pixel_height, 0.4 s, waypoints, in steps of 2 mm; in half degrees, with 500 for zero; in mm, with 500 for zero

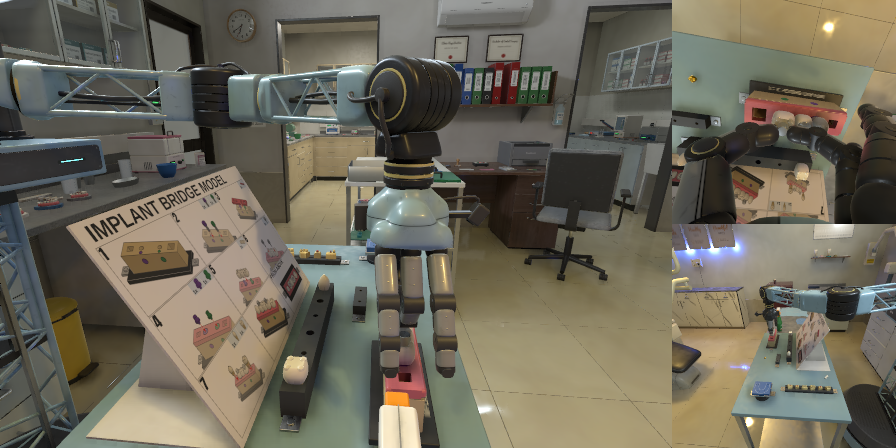R 86 258 431, 0 100 0, -1 0 -100, 8, tips 0 -18 157, 30 103 172, 0 13 160, -30 103 172. Camera 1224, 0 29 96, 100 1 0

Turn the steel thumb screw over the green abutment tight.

R400312482500567500492t500502499i500500500m500496499r500500500
